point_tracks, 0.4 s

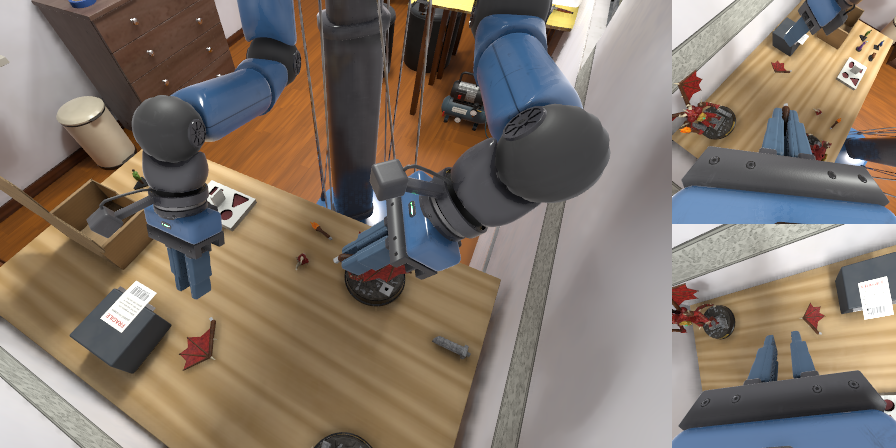R -211 88 486, -8 89 45, -86 -29 41, 22. L 25 42 402, -64 43 64, 4 -81 58, 9. Base. Camera 687, -4 -56 -83
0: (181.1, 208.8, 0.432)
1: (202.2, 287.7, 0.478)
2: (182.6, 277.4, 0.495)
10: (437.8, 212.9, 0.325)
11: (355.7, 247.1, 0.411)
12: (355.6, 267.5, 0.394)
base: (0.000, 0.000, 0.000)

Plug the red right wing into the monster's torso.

0: (180.8, 208.5, 0.431)
1: (202.0, 287.6, 0.477)
2: (182.3, 277.3, 0.495)
10: (430.9, 211.4, 0.335)
11: (359.8, 248.3, 0.426)
12: (358.8, 261.8, 0.414)
